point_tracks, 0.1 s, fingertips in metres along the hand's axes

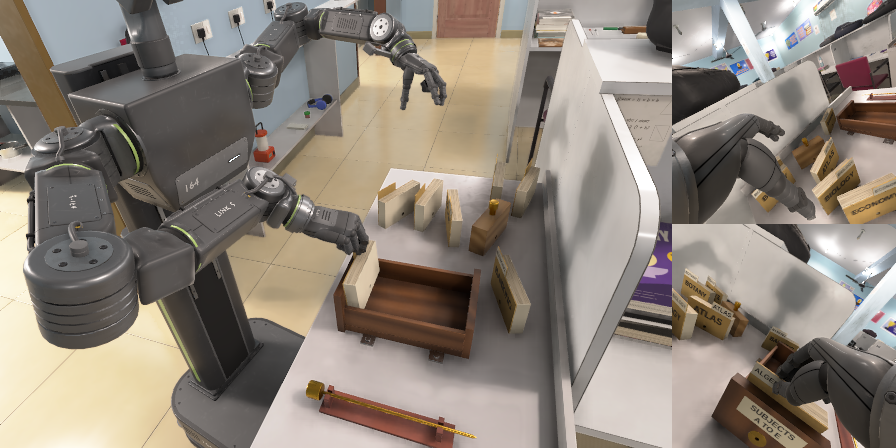R 36 42 737, 41 64 65, 90 -15 -42, 0, tips 13 36 104, 19 45 105, 6 43 106, -8 36 47, -18 35 42. L 193 -275 929, 8 98 20, -66 -10 74, 81, tips 13 11 103, 20 -89 104, 6 -89 105, -8 -34 56, -18 -33 50. Base. Camera 598, -8 -80 -59
0: (327.1, 201.4, 0.659)
1: (349.9, 247.0, 0.741)
2: (360.0, 245.6, 0.733)
3 thumb: (0.013, 0.036, 0.104)
4 index: (0.019, 0.045, 0.105)
5 middle: (0.006, 0.043, 0.106)
6 ring: (-0.008, 0.036, 0.047)
7 little: (-0.018, 0.035, 0.042)
10: (417.6, 46.3, 0.905)
11: (402.3, 104.9, 0.966)
12: (438.4, 99.4, 0.891)
13 thumb: (0.013, 0.011, 0.103)
14 index: (0.020, -0.089, 0.104)
15 middle: (0.006, -0.089, 0.105)
16 ring: (-0.008, -0.034, 0.056)
17 little: (-0.018, -0.033, 0.050)
base: (0.000, 0.000, 0.000)

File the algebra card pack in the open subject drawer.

0: (328.4, 202.6, 0.660)
1: (349.9, 248.1, 0.743)
2: (360.1, 246.9, 0.735)
3 thumb: (0.016, 0.071, 0.080)
4 index: (0.015, 0.026, 0.094)
5 middle: (0.003, 0.022, 0.092)
6 ring: (-0.008, 0.035, 0.047)
10: (417.5, 46.2, 0.905)
11: (402.1, 104.8, 0.966)
12: (438.2, 99.3, 0.891)
13 thumb: (0.013, 0.010, 0.103)
14 index: (0.019, -0.089, 0.104)
15 middle: (0.006, -0.090, 0.105)
17 little: (-0.018, -0.033, 0.051)
